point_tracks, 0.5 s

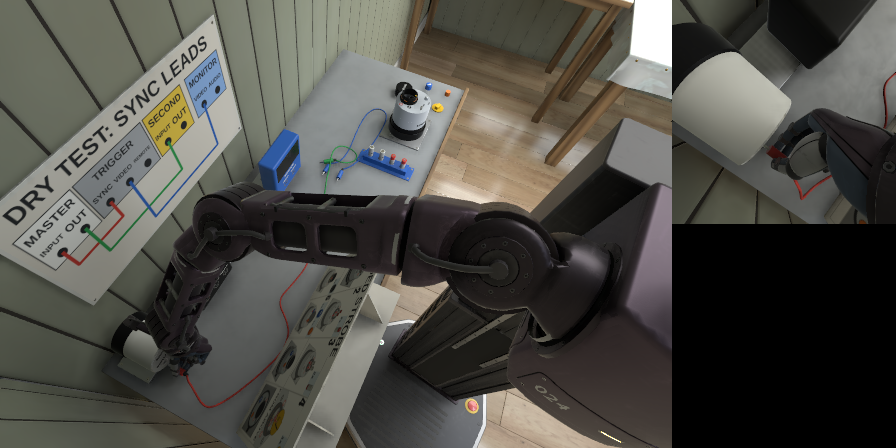R -323 298 751, -36 88 30, 28 -20 94, 7, tips 11 29 104, 19 49 105, 4 49 105, -9 36 47, -18 35 43. Base. Camera 1644, 5 -49 -87
0: (193.1, 320.5, 0.715)
1: (174.2, 370.8, 0.738)
2: (183.3, 363.3, 0.764)
3: (0.011, 0.029, 0.104)
4: (0.019, 0.049, 0.105)
5: (0.004, 0.049, 0.105)
6: (-0.009, 0.036, 0.047)
7: (-0.018, 0.035, 0.043)
base: (0.000, 0.000, 0.000)

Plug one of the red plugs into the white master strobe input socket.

0: (189.5, 319.0, 0.717)
1: (172.0, 368.3, 0.743)
2: (178.7, 362.8, 0.762)
3: (0.014, 0.048, 0.097)
4: (0.018, 0.038, 0.100)
5: (0.004, 0.039, 0.100)
6: (-0.009, 0.036, 0.046)
